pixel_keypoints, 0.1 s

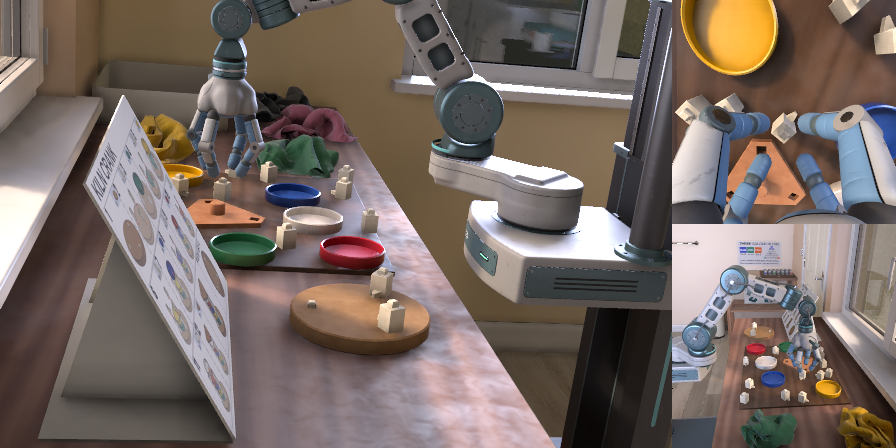R -202 -108 1687, -9 95 31, 91 20 -35, 49, tips 0 -34 158, 34 0 157, 0 34 157, -34 0 157. Camera 509, 9 -95 -31

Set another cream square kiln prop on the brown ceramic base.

R391325503373418502402427504t500506500i496500500m500496500r504500500
